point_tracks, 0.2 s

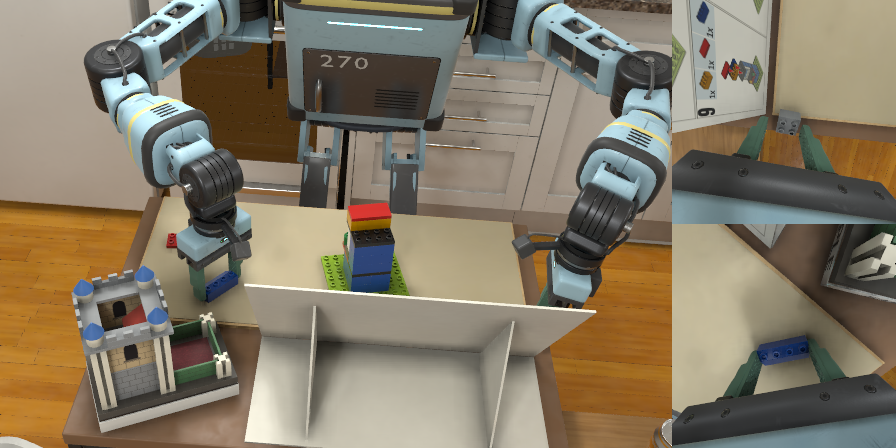R -190 91 1299, -6 75 66, -68 45 -58, 63. L 318 147 1243, -22 77 59, 19 -56 80, 44. Base. Camera 956, 5 -76 -65
0: (213.2, 223.6, 1.220)
1: (235.8, 267.2, 1.323)
2: (196.4, 292.8, 1.275)
10: (573.4, 260.4, 1.171)
11: (541.9, 305.2, 1.268)
12: (542.8, 332.9, 1.217)
base: (0.000, 0.000, 0.000)

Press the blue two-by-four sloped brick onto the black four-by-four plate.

0: (213.2, 223.5, 1.221)
1: (233.5, 268.7, 1.320)
2: (199.0, 291.1, 1.278)
10: (573.3, 260.4, 1.171)
11: (541.9, 305.2, 1.269)
12: (542.7, 332.9, 1.217)
